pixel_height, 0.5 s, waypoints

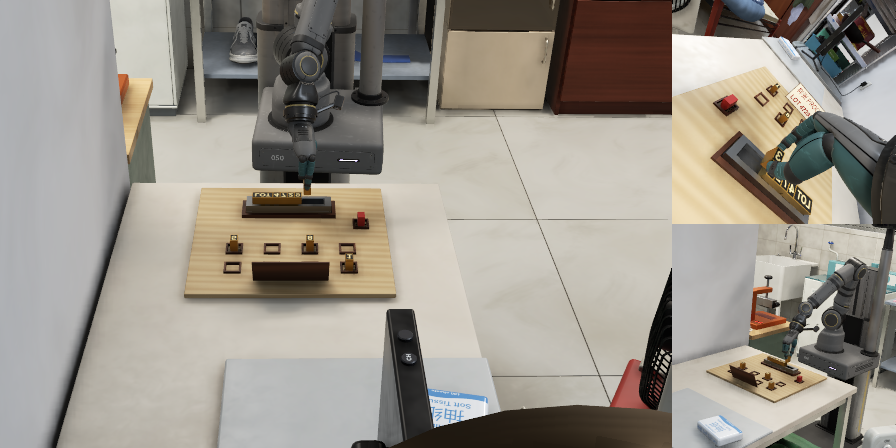R -33 919 1559, 0 100 -1, 3 -1 -100, 8, tips 13 24 104, 14 51 105, 5 37 53. Camera 1000, 1 55 84, 100 -3 0

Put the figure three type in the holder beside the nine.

R305184074500500500492t501510497i501490496m500500500
